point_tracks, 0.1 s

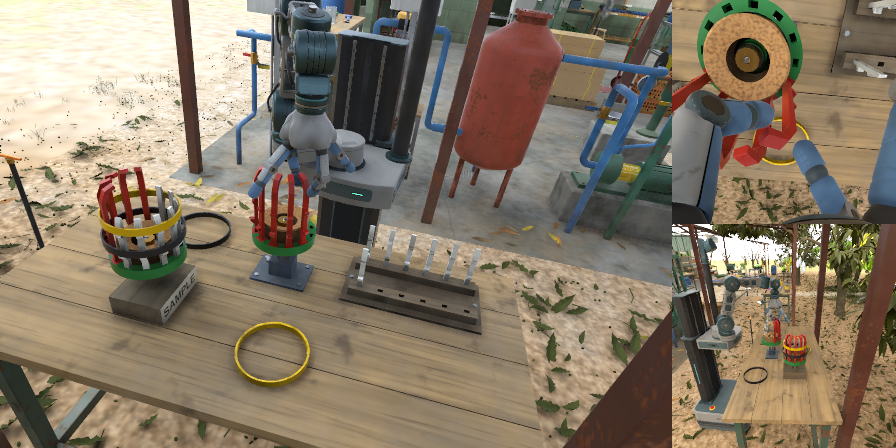R -65 -83 869, -10 83 55, 60 49 -63, 30, tips 0 -25 158, 121 0 141, 0 24 157, -119 0 143. Base. Camera 714, 10 -82 -56
0: (308.0, 128.7, 0.802)
1: (297.6, 178.1, 0.884)
2: (310.9, 188.5, 0.853)
3: (0.000, -0.025, 0.158)
4: (0.121, 0.000, 0.141)
5: (0.000, 0.024, 0.157)
6: (-0.119, 0.000, 0.143)
base: (0.000, 0.000, 0.000)

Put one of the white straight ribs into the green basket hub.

0: (306.9, 124.2, 0.799)
1: (296.4, 174.1, 0.882)
2: (309.9, 184.6, 0.850)
3: (0.000, -0.025, 0.157)
4: (0.124, 0.000, 0.138)
5: (0.000, 0.025, 0.157)
6: (-0.123, 0.000, 0.138)
